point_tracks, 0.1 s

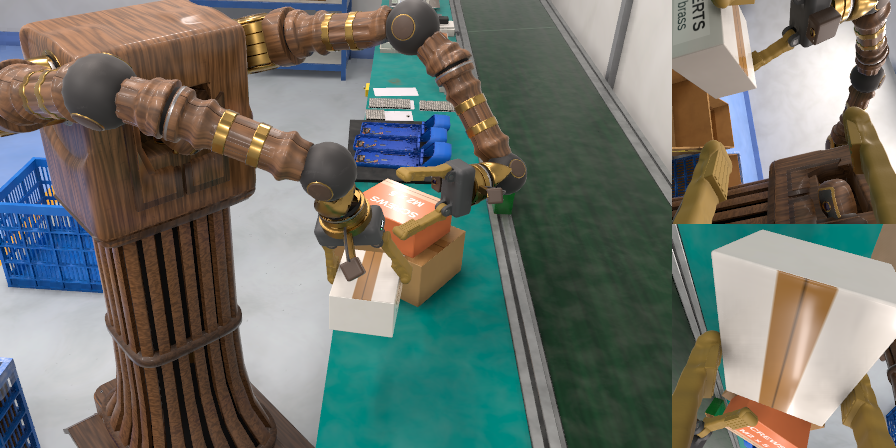R 47 69 997, 28 64 72, -94 3 33, 92. L 109 -32 1093, -86 26 -44, 1 -85 -52, 90. Camera 772, 1 -85 -52
0: (345.8, 217.4, 0.910)
1: (405.9, 270.5, 0.978)
2: (331.1, 271.3, 1.015)
10: (463.6, 185.0, 1.145)
11: (406.4, 171.8, 1.064)
12: (402.2, 232.4, 1.122)

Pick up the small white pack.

0: (349.8, 178.4, 0.917)
1: (401.4, 229.2, 0.999)
2: (331.8, 236.7, 1.018)
10: (463.7, 184.8, 1.145)
11: (406.5, 171.6, 1.064)
12: (402.3, 232.2, 1.122)
